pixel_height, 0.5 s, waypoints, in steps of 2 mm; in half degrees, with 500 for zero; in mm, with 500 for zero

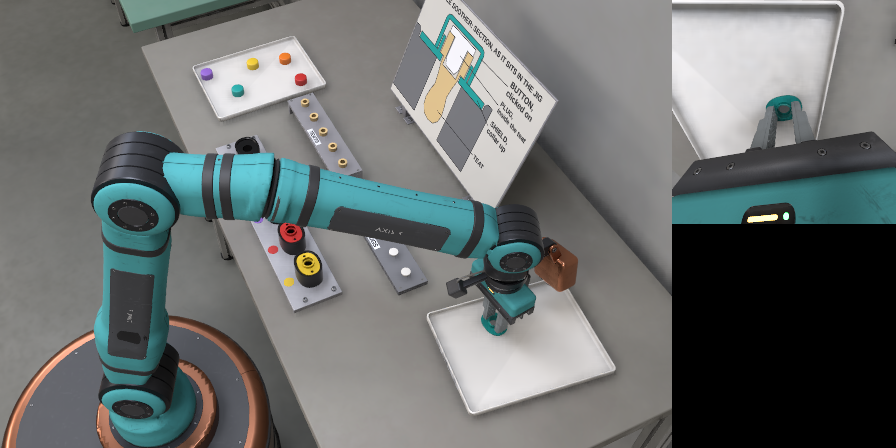R 232 1133 701, 1 100 -1, -50 1 86, 22. Camera 2003, -3 78 63, 100 4 0

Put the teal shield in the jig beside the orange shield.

R495306452500500500478
